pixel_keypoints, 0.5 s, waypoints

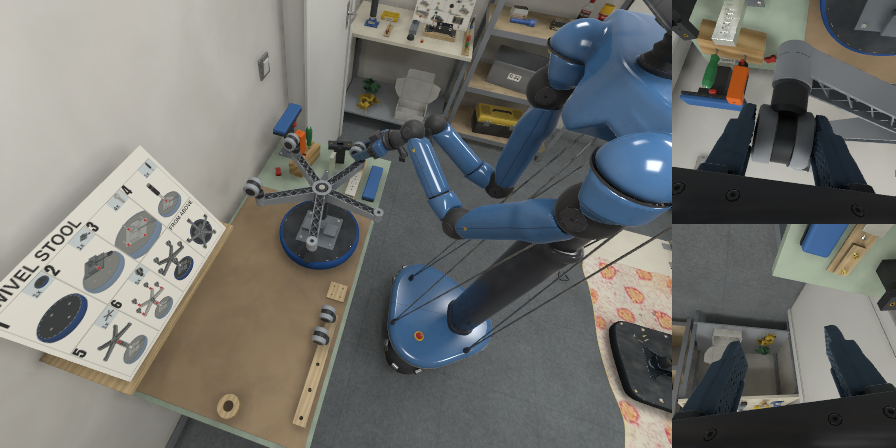R 317 -355 1332, -17 0 99, -98 13 -17, 72. L 88 -263 1139, -69 12 72, -43 73 -53, 50. Base. Camera 1129, 7 -57 -82

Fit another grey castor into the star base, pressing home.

R585363500 L549376497520398500527384495 B500500500
